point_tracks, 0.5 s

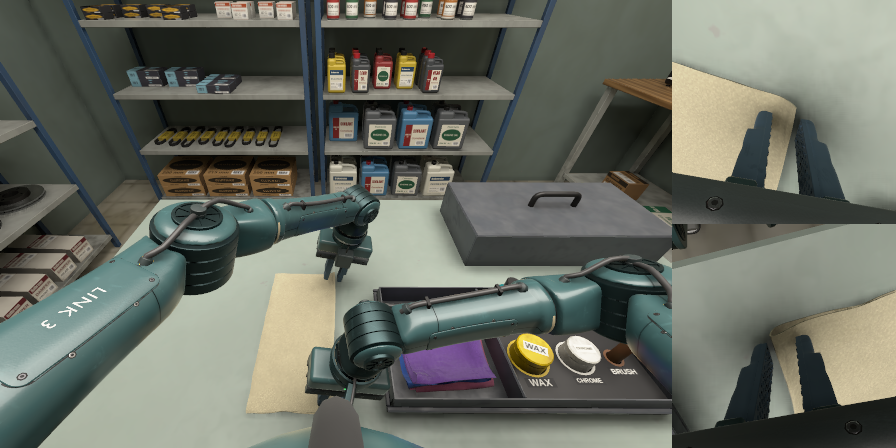R -7 284 470, -24 74 63, -97 -18 -15, 21. L -6 118 671, -24 73 64, 97 19 14, 20. Base. Head 0 40. Camera 546, 0 -77 -64
0: (350.6, 365.4, 0.395)
1: (342.5, 398.1, 0.473)
2: (318.4, 395.8, 0.467)
10: (346.0, 237.4, 0.594)
11: (341.0, 275.0, 0.673)
12: (324.1, 272.1, 0.668)
base: (0.000, 0.000, 0.000)
head: (0.000, 0.697)

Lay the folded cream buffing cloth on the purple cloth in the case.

0: (366.8, 357.6, 0.380)
1: (355.7, 392.7, 0.458)
2: (330.9, 390.3, 0.452)
10: (356.7, 228.4, 0.579)
11: (350.3, 267.9, 0.658)
12: (333.1, 265.0, 0.653)
head: (0.000, 0.698)
